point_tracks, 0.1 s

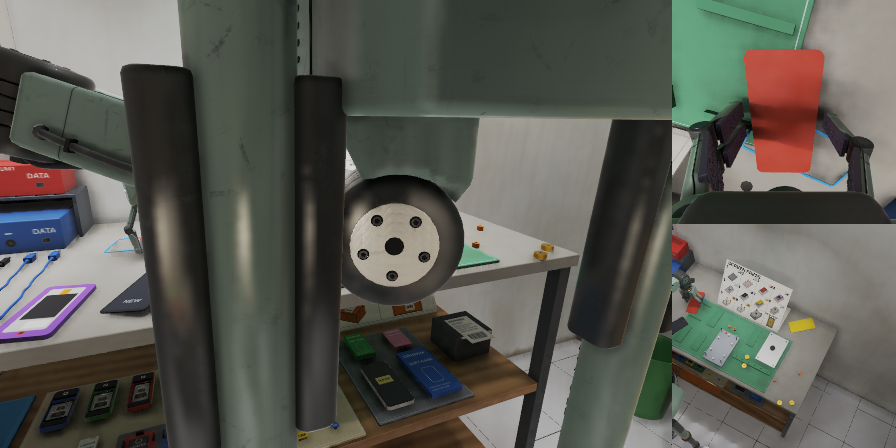R -371 34 789, 7 92 38, -81 27 -51, 88. Base. Camera 284, 1 -96 -28
0: (147.3, 184.9, 0.743)
1: (187.8, 231.5, 0.816)
2: (134.5, 246.4, 0.761)
base: (0.000, 0.000, 0.000)

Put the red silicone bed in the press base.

0: (147.2, 184.9, 0.743)
1: (183.6, 232.7, 0.812)
2: (139.1, 245.2, 0.766)
